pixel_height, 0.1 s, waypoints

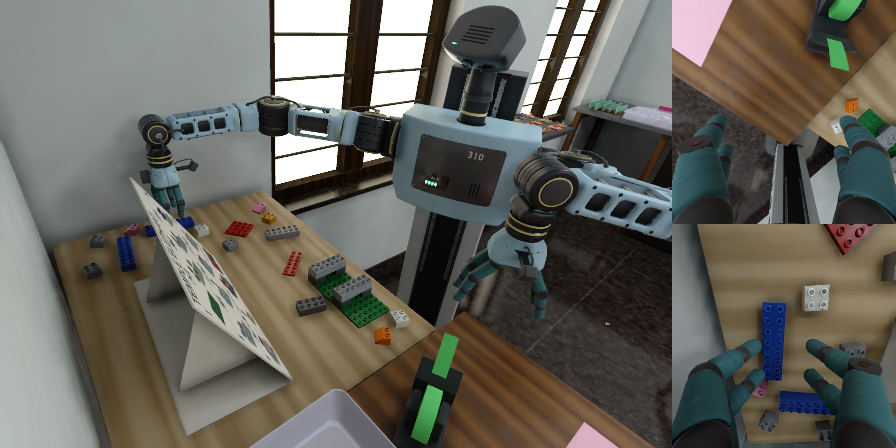R -411 551 899, 2 100 0, 60 -1 -80, 45, tips 19 -31 131, 19 30 131, -19 30 131, -19 -30 131. L 317 433 493, 0 100 0, -97 0 25, 112, tips 19 66 131, 19 -66 131, -19 -66 131, -19 66 131. Base. Camera 624, 4 53 85, 100 -8 0

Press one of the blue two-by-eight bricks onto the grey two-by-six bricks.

R166212056501507502499t500500500i500501500m500500500r500500500 L497295191500500500500 B500500500
